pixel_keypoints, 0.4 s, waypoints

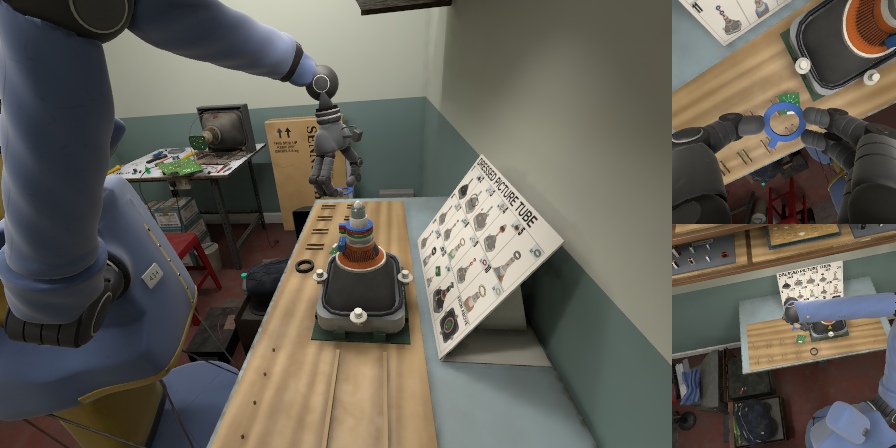R 18 -86 826, 19 89 40, -64 43 -64, 43, tips 0 -34 158, 15 30 160, -15 32 160. Base. Camera 522, -8 -88 -48

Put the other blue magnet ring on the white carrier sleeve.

R482368343497440361495451350t500503499i500497499m500498500 B500500500
